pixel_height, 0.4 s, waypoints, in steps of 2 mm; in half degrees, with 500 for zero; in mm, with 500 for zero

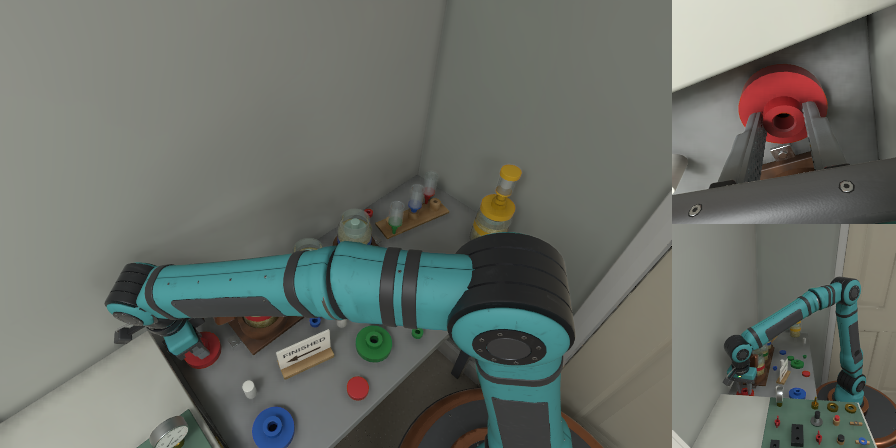R -294 784 395, 14 98 10, -55 0 84, 33. Camera 1595, -1 73 68, 100 2 0

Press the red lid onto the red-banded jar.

R197341412500500500490
